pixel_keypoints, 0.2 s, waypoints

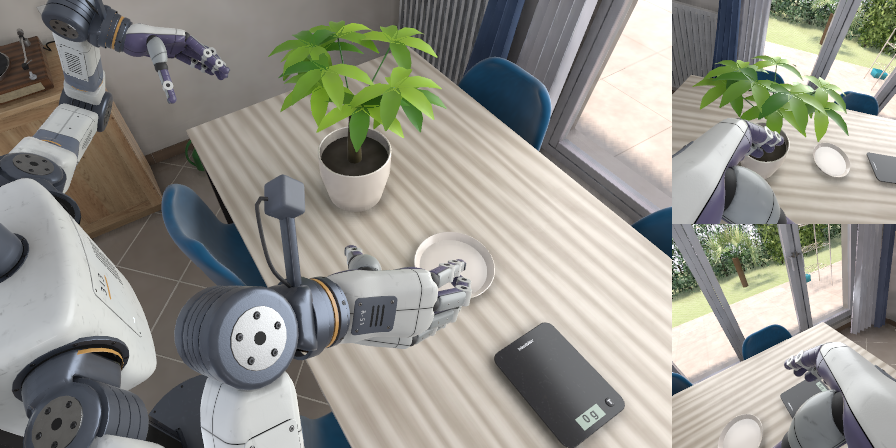R 74 42 480, 23 -21 95, 97 16 -20, 96, tips 15 -12 123, 21 106 124, 4 106 125, -13 107 122, -28 104 102. L -253 -259 798, 57 80 18, -67 58 -47, 96, tips 15 12 123, 21 -106 124, 4 -106 125, -13 -107 122, -28 -104 102. Base. Camera 979, -5 -60 -80

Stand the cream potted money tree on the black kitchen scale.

R553615502514540501619568501 L320201502335309502387269501 B500500552
